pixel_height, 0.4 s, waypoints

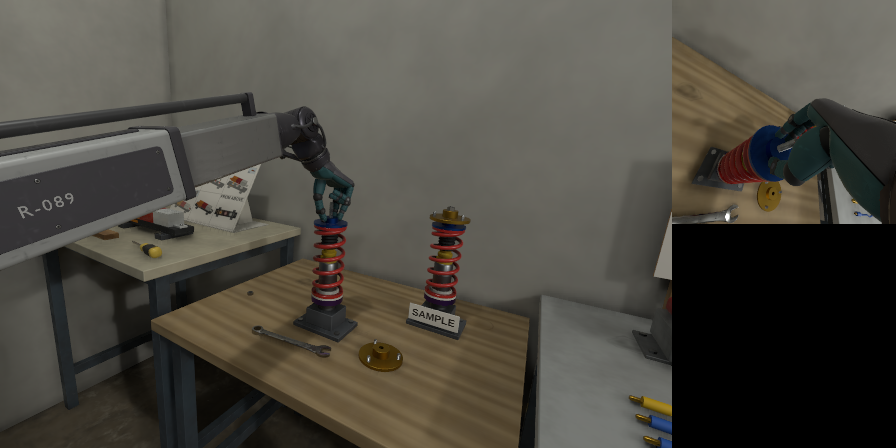R -3 157 794, 4 100 -4, 73 0 68, 27, tips 16 25 122, 24 67 123, 6 67 123, -8 28 65, -17 31 57. Camera 454, 1 22 98, 100 -5 0

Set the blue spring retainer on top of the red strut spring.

R331206318500500500504t500497500i500503500m500502500r500500499l500500501
